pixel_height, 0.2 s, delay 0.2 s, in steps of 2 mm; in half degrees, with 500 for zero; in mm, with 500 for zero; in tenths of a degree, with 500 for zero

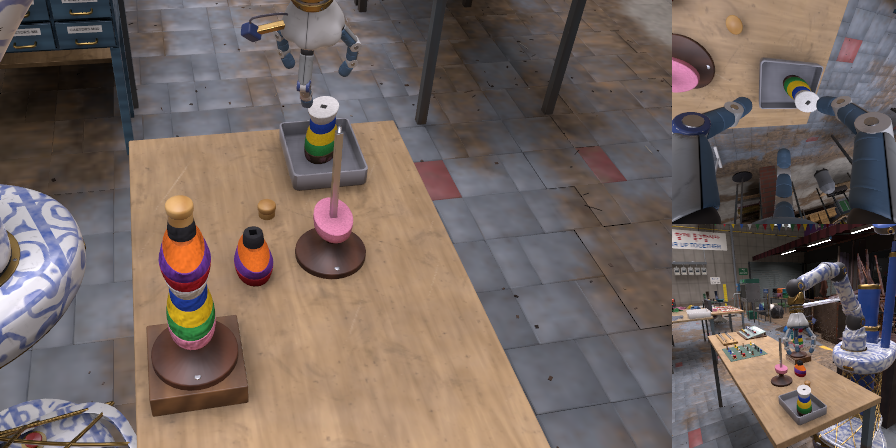R 0 592 993, 4 96 27, 17 -27 95, 80, tips 0 -47 147, 42 24 147, -42 24 147. Base. Camera 1610, 4 67 74, 100 -6 0

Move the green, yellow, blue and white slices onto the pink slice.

R318085480501511499500t500500500i500500500m499500500 B500500500
